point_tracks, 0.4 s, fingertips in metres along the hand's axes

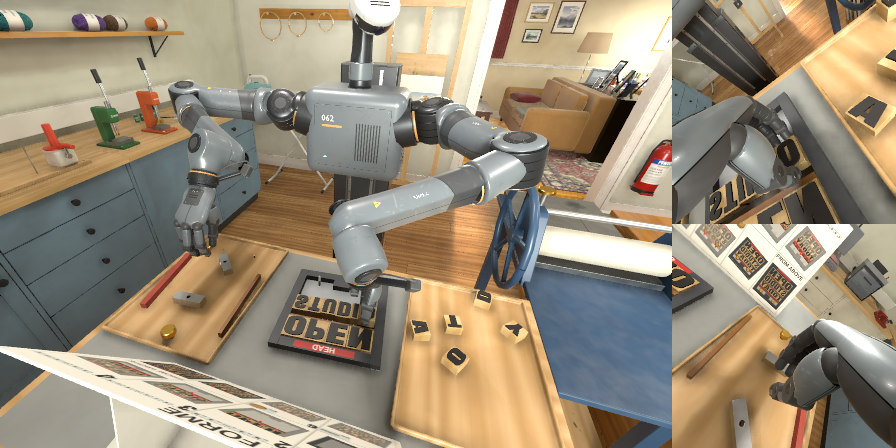R -294 51 688, -3 83 55, -21 54 -82, 18, tips 17 29 124, 25 64 124, 6 64 124, -13 40 67. L 67 183 641, -5 90 43, -21 42 -89, 37, tips 16 -20 123, 26 -73 125, 6 -73 124, -13 -42 57. Base. Camera 538, 2 -84 -55
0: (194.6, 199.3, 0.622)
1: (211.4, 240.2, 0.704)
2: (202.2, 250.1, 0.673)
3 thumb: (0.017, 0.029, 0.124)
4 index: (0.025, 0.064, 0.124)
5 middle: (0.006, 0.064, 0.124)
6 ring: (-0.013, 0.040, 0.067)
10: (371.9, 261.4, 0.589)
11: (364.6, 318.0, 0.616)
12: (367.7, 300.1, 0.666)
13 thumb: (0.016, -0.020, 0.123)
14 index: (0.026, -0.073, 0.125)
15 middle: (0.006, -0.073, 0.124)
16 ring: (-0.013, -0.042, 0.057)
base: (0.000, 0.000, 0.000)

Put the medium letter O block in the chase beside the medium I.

0: (197.6, 203.4, 0.617)
1: (211.9, 245.6, 0.695)
2: (205.7, 255.0, 0.665)
3 thumb: (0.017, 0.031, 0.123)
4 index: (0.025, 0.063, 0.125)
5 middle: (0.006, 0.063, 0.125)
10: (372.0, 261.2, 0.589)
11: (364.6, 318.1, 0.615)
12: (367.7, 299.7, 0.667)
13 thumb: (0.016, -0.018, 0.123)
14 index: (0.026, -0.074, 0.125)
15 middle: (0.006, -0.075, 0.124)
